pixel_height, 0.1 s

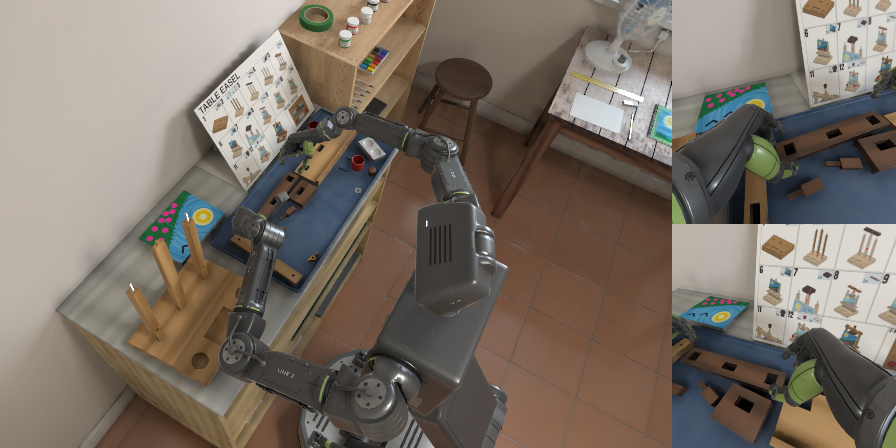R -18 1212 979, -28 79 -55, -90 -1 44, 29, tips 15 16 124, 15 77 125, 7 43 74, -10 40 66, -21 39 60. L -105 1216 775, 23 86 45, 89 0 -45, 29, tips 15 -17 124, 15 -77 125, 6 -43 74, -10 -40 66, -22 -39 60. Base. Camera 1276, 8 84 54, 100 -10 0

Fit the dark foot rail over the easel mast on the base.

R291164064500500500501t500500500i500500500m499500500r500500500l500500500 L256220059500500500501t500500500i500500500m500500500r499500500l500500500 B500500500
